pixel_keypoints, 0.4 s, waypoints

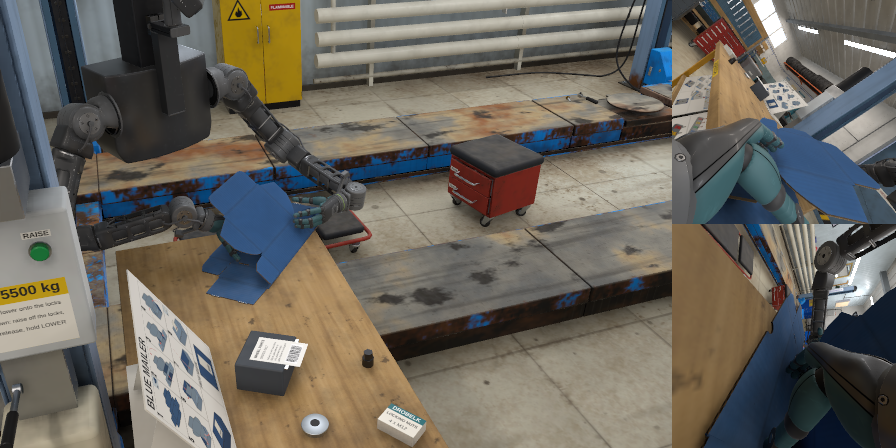R -264 73 1937, 64 77 7, 48 -47 74, 92, tips 11 -5 124, 17 103 125, 4 100 125, -12 101 122. L -122 -49 2036, -99 1 -10, -9 -50 86, 96, tips 15 12 123, 21 -102 125, 4 -106 126, -12 -107 121. Base. Camera 1879, 1 -86 -51

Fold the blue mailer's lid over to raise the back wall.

R384492502399552503420527500t504501501i504497501m500500500r500501500 L497477502458463501460492502t500500500i500497499m500499499r491504501 B500500500
